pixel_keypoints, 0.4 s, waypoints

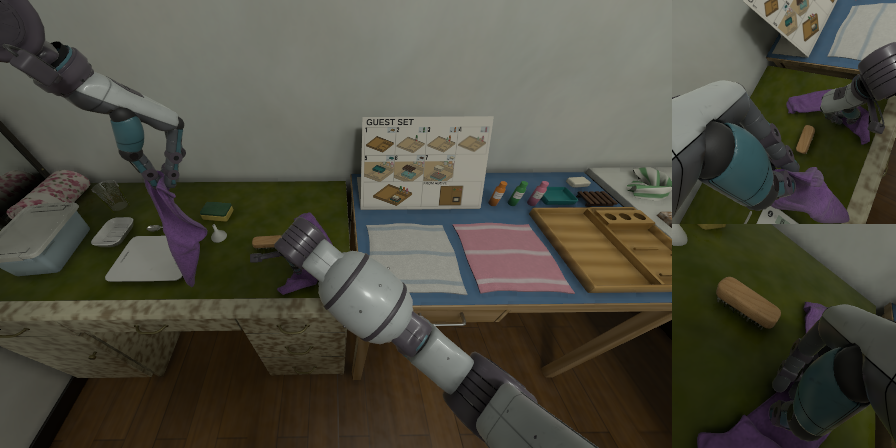R -111 120 783, -2 72 70, -12 -69 71, 12, tips 21 42 153, 30 74 155, 6 74 154. L -309 -84 476, -13 80 59, -58 42 -70, 0, tips 19 -47 153, 30 -62 155, 5 -63 155. Base. Head 0 46. Camera 1396, 0 -70 -72

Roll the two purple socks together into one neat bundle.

R458519505462570499461553507t500500500i500500500m500500500 L308323500t507467486i498523489m501511493 B500500500
